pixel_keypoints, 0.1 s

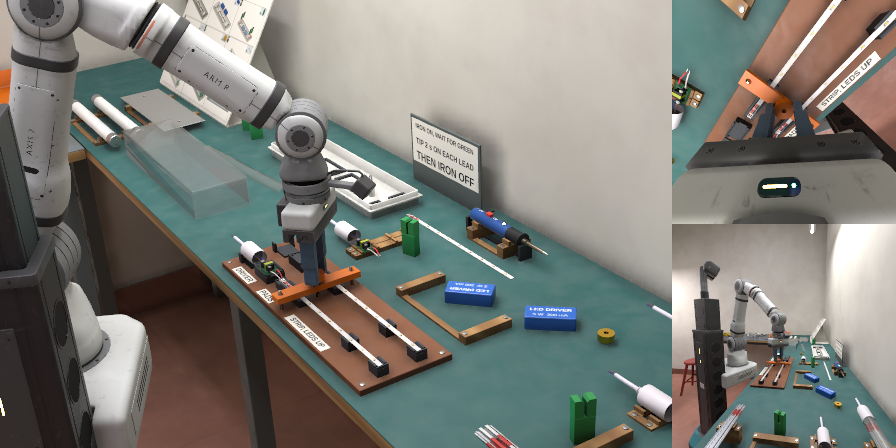R -30 69 1493, 8 90 43, -29 43 -85, 26. Base. Camera 761, -8 -90 -43

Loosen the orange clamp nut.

R472458500480564493476573508 B500500500
